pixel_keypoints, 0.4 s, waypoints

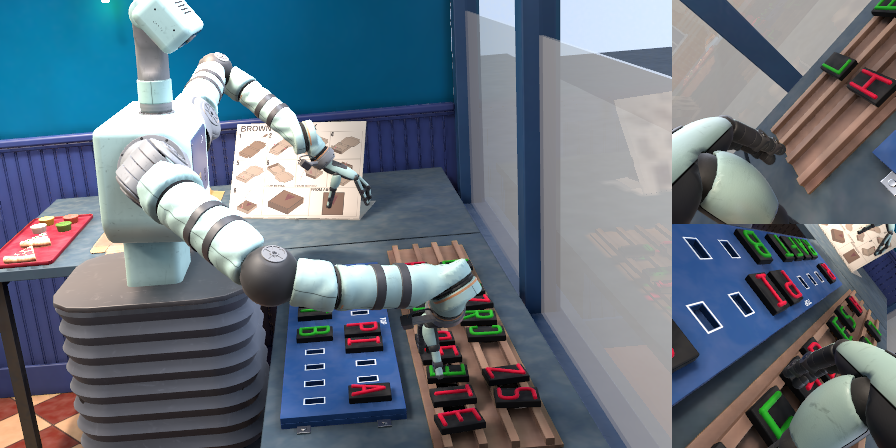R 167 238 1448, 7 95 30, -17 -28 94, 81, tips 13 -9 104, 18 88 105, 3 88 105. L 31 -54 2107, 9 95 30, -100 9 1, 81, tips 13 9 104, 18 -87 105, 3 -89 105. Base. Camera 743, -8 -95 -30

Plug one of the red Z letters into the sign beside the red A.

R625600505616712511638676501t500500500i500500500m500500500 L507398500492470500531464500t500500500i500499500m500499500 B500500500
